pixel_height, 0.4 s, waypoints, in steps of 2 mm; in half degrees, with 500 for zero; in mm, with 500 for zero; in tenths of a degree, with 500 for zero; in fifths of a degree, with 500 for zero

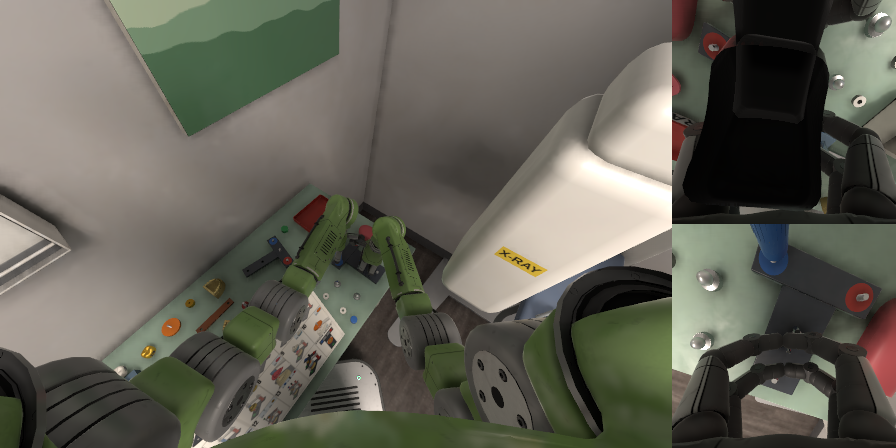R 109 839 392, -17 98 4, 26 0 96, 0, tips 18 -7 130, 18 6 130, -18 7 130, -18 -6 130. L -11 790 415, -10 99 1, -16 0 -99, 19, tips 18 17 131, 18 -18 130, -18 -7 126, -18 7 126. Base. Head -7 56. Camera 1681, 0 83 56, 100 0 0

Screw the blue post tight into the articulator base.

Rt500501499i500498499m500497499r500502498 L333252440501500500485t500490495i500516492m500502499r500498499 B500500500
